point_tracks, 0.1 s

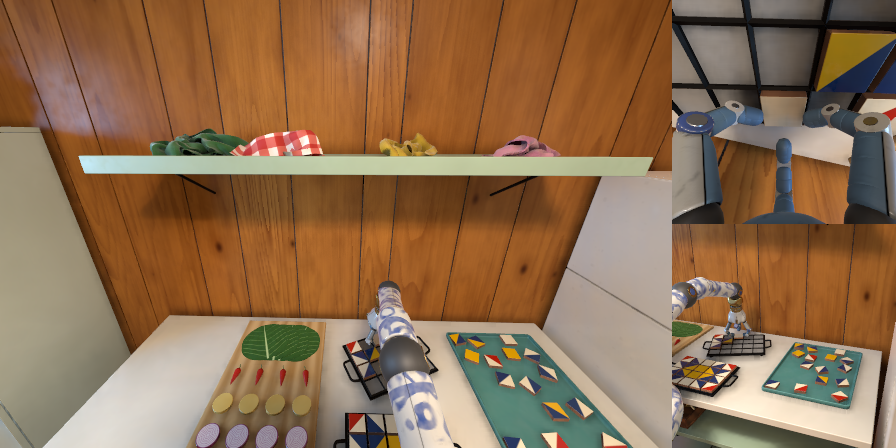R 152 431 939, -9 82 56, -99 -15 6, 40, tips 0 -33 134, 26 16 134, -17 10 130. Base. Camera 767, 0 -94 -35
0: (380.1, 315.0, 0.871)
1: (381.7, 335.2, 0.937)
2: (366.5, 332.5, 0.940)
3: (0.000, -0.033, 0.134)
4: (0.026, 0.016, 0.134)
5: (-0.017, 0.010, 0.130)
base: (0.000, 0.000, 0.000)

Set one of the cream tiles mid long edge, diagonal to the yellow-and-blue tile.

0: (380.1, 314.5, 0.871)
1: (381.8, 334.7, 0.936)
2: (366.4, 332.0, 0.940)
3: (0.000, -0.034, 0.134)
4: (0.026, 0.017, 0.135)
5: (-0.019, 0.011, 0.131)
